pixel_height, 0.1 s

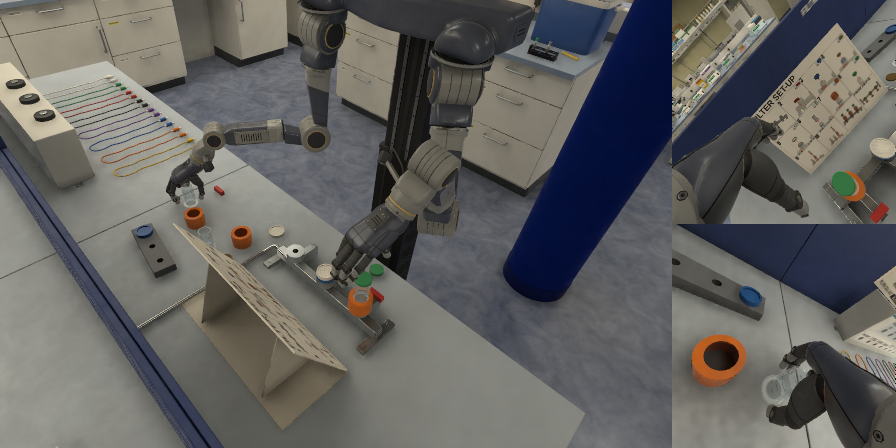R -438 866 1031, 0 100 0, -97 0 -25, 56, tips 15 11 124, 23 83 125, 6 82 125, -10 40 66, -21 39 60. L 78 602 537, 0 100 0, 88 0 48, 96, tips 15 12 123, 21 -106 124, 4 -106 125, -13 -107 122, -28 -104 102. Base. Camera 895, 3 68 73, 100 -4 0

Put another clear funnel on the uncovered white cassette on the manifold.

R188196029500500500496t500504500i500496500m500496500r500500500l500500500 L361262293500500500500 B500500500
